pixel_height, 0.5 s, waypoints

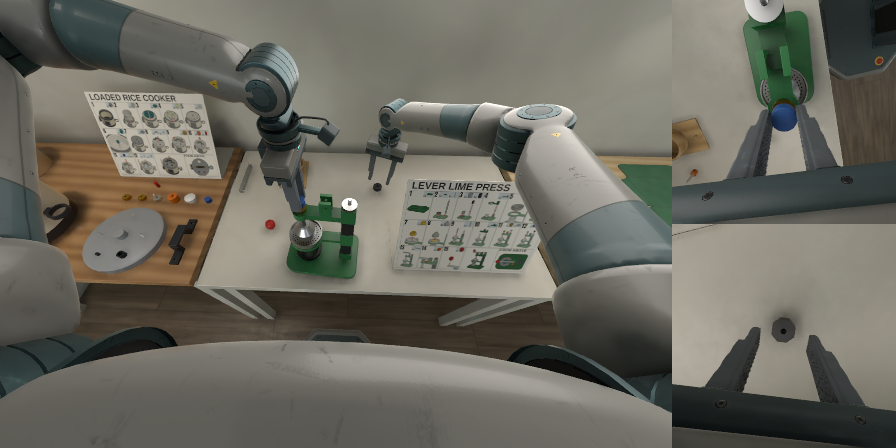R 167 638 608, 0 100 0, -92 0 38, 59. L -89 414 326, 1 100 0, -13 0 -99, 31. Base. Camera 703, 0 85 53, 100 0 0

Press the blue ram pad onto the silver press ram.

R377184026 L297202279500500500490 B500500500
